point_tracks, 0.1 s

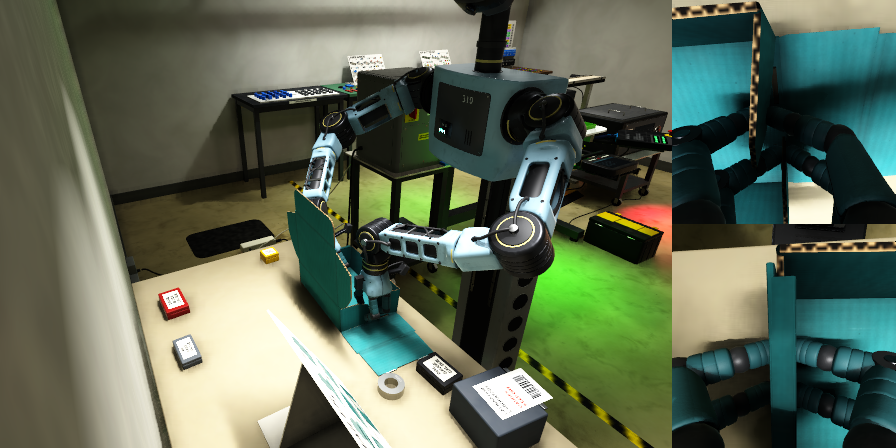R -2 136 1232, 28 78 56, 46 41 -79, 4, tips 19 -10 107, 19 10 108, -19 13 104, -19 -14 106. L 89 222 1023, 0 89 46, 39 42 -82, 0, tips 18 -8 122, 19 -21 125, -19 -7 121, -19 7 121. Base. Camera 689, -1 -89 -46
0: (322.3, 238.4, 1.165)
1: (332.6, 267.4, 1.242)
2: (336.2, 271.4, 1.223)
3: (0.019, -0.010, 0.107)
4: (0.019, 0.010, 0.108)
5: (-0.019, 0.013, 0.104)
6: (-0.019, -0.014, 0.106)
10: (373.6, 272.8, 0.968)
11: (373.6, 316.3, 1.015)
12: (369.8, 311.5, 1.031)
13: (0.018, -0.008, 0.122)
14: (0.019, -0.021, 0.125)
15: (-0.019, -0.007, 0.121)
16: (-0.019, 0.007, 0.121)
base: (0.000, 0.000, 0.000)

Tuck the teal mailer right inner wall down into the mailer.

0: (323.0, 242.3, 1.167)
1: (333.3, 271.0, 1.244)
2: (336.4, 274.4, 1.228)
3: (0.019, -0.005, 0.106)
4: (0.019, 0.004, 0.104)
5: (-0.019, 0.014, 0.105)
6: (-0.019, -0.015, 0.105)
10: (373.3, 273.4, 0.969)
11: (373.5, 316.9, 1.016)
12: (369.7, 312.0, 1.032)
13: (0.019, -0.025, 0.107)
14: (0.019, -0.001, 0.117)
15: (-0.019, 0.004, 0.116)
16: (-0.019, -0.004, 0.116)
